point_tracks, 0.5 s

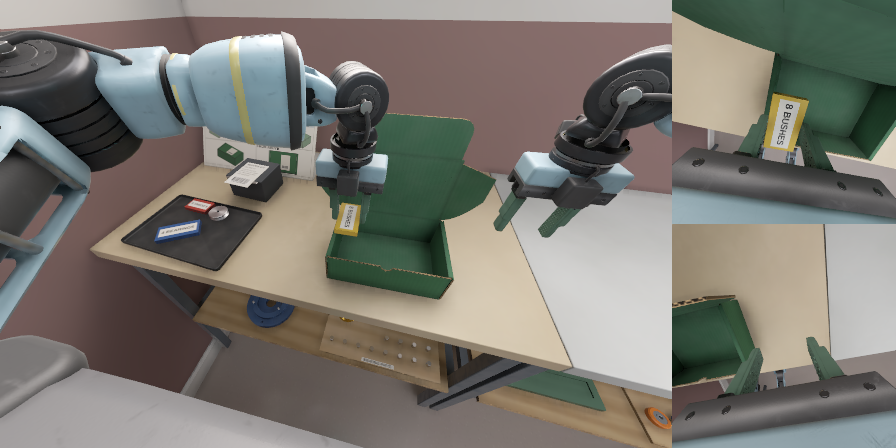R 322 3 385, 1 70 71, 98 14 -16, 62. L 26 -20 441, 0 71 70, 98 15 -15, 43. Base. Head 12 45. Camera 435, 0 -71 -71
0: (575.1, 162.1, 0.300)
1: (496.8, 221.4, 0.391)
2: (549.4, 228.3, 0.378)
10: (351.4, 157.1, 0.357)
11: (364.2, 215.4, 0.437)
12: (332.5, 210.8, 0.446)
base: (0.000, 0.000, 0.000)
head: (0.208, 0.785)

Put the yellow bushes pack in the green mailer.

0: (575.0, 162.2, 0.300)
1: (496.7, 221.5, 0.391)
2: (549.3, 228.4, 0.378)
10: (435.5, 163.8, 0.364)
11: (431.6, 219.8, 0.444)
12: (402.1, 215.8, 0.452)
